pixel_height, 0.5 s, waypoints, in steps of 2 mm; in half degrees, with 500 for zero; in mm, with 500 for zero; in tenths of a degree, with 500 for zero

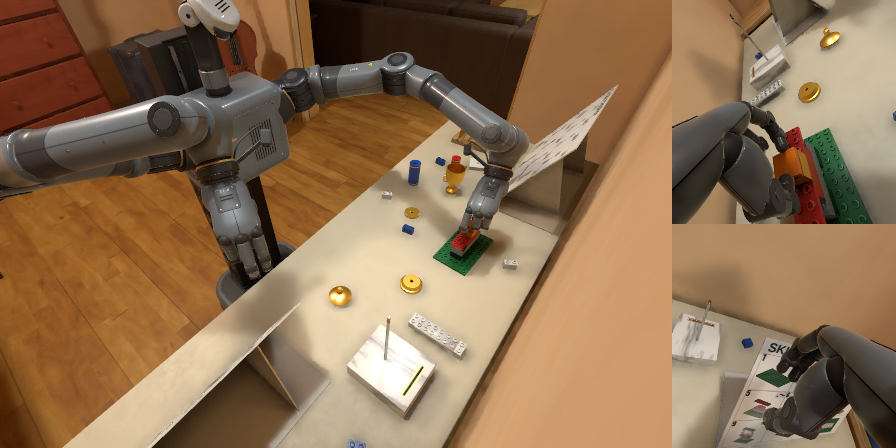R -163 446 384, 1 100 -1, 34 -1 -94, 44, tips 17 17 123, 26 77 124, 6 77 125, -13 40 66. L 310 657 631, 1 100 1, 52 -1 85, 14, tips 16 -25 109, 26 -66 110, 6 -45 63, -14 -43 57. Base. Camera 1512, -4 70 71, 100 6 0

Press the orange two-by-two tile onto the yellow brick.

R256253533t500500500i500500500m500500500r500501499 L470229421500500500486t505477488i498522487m500500500r500500500 B500500500
